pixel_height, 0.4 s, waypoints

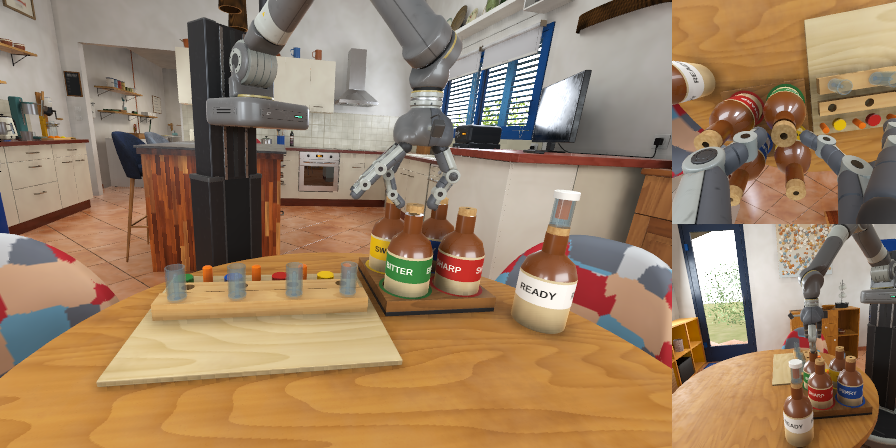R 170 115 651, 2 100 1, -100 2 4, 43, tips 0 -35 176, 30 124 157, 0 32 178, -30 124 157. Camera 348, 1 26 97, 100 -5 0

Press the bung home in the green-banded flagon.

R415189250499500496487t500507500i500501499m500493500r500500500
